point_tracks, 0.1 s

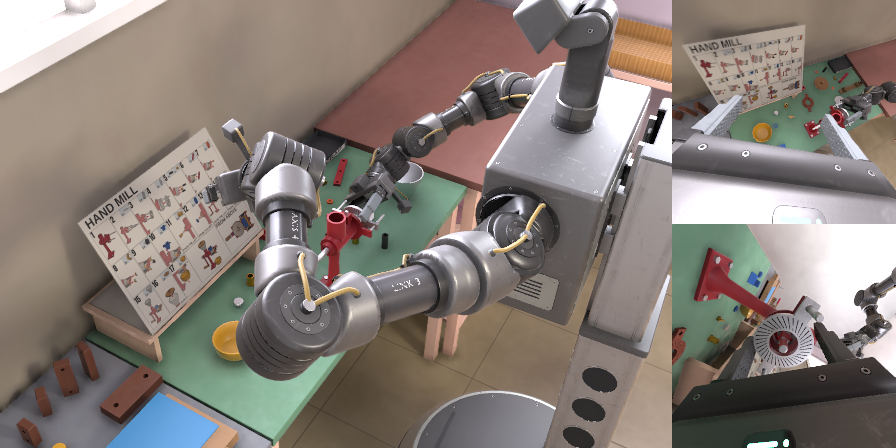R 34 -5 1658, -44 65 -62, 61 -29 -74, 80. L -157 -61 1282, -32 5 95, 91 -27 32, 110. Base. Camera 1908, 0 -76 -65
0: (373.3, 186.3, 1.732)
1: (336.6, 227.3, 1.695)
2: (365.5, 213.5, 1.621)
10: (257.1, 179.4, 1.168)
11: (277.5, 177.1, 1.302)
12: (204.0, 196.8, 1.261)
base: (0.000, 0.000, 0.000)

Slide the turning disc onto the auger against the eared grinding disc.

0: (374.5, 185.1, 1.736)
1: (338.0, 225.9, 1.698)
2: (366.8, 212.1, 1.624)
10: (257.2, 179.3, 1.168)
11: (277.6, 177.1, 1.303)
12: (204.0, 196.7, 1.261)
